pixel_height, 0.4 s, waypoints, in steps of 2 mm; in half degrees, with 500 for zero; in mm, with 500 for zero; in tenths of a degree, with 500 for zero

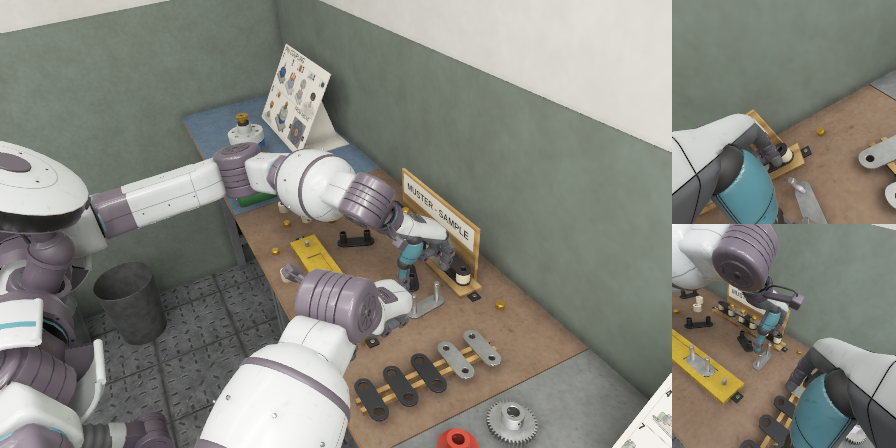R -5 668 604, -16 97 20, 77 0 63, 54, tips 22 7 153, 21 108 155, 9 54 93. L 113 741 832, 0 100 0, -86 0 -51, 58, tips 22 -5 154, 22 -111 155, 9 -54 93. Base. Camera 1693, -6 58 81, 99 10 0

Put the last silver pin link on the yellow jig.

R373334512500500500499t500500500m500500500 L425293444500500500501t500500500i500500500m500500500 B500500500
